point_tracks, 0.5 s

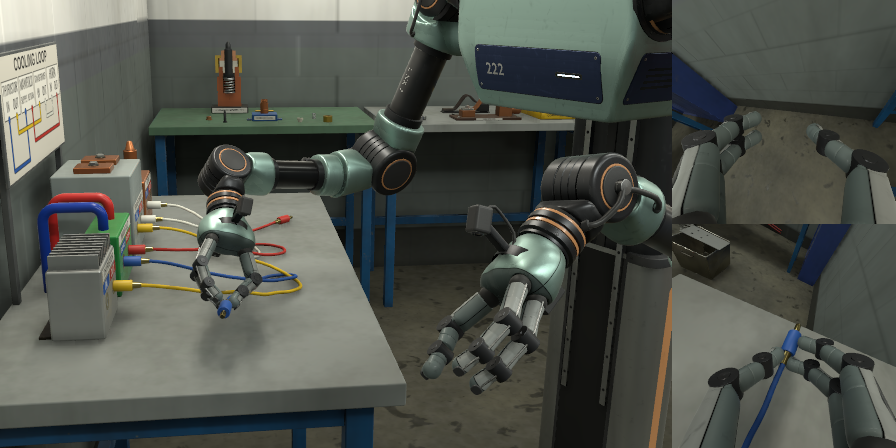R -153 106 1102, 11 80 -59, -85 -23 -48, 7, tips 0 -8 144, 12 23 147, -12 8 143. L 106 127 687, -63 69 -36, -38 12 91, 49, tips 0 34 145, 12 -33 146, -12 -32 146. Base. Camera 487, 1 -96 -27
0: (225.5, 229.7, 1.172)
1: (236.3, 299.1, 1.108)
2: (219.1, 295.6, 1.095)
3: (0.000, -0.008, 0.144)
4: (0.012, 0.023, 0.147)
5: (-0.012, 0.008, 0.143)
10: (526.3, 269.4, 0.730)
11: (434.3, 363.7, 0.719)
12: (475.2, 367.1, 0.656)
13: (0.000, 0.034, 0.145)
14: (0.012, -0.033, 0.146)
15: (-0.012, -0.032, 0.146)
base: (0.000, 0.000, 0.000)

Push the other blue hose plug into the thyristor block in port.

0: (239.7, 223.3, 1.192)
1: (202.6, 288.7, 1.139)
2: (191.2, 282.8, 1.143)
3: (0.000, 0.005, 0.138)
5: (-0.012, -0.012, 0.131)
10: (526.6, 268.5, 0.731)
11: (434.7, 362.7, 0.720)
12: (475.6, 366.0, 0.656)
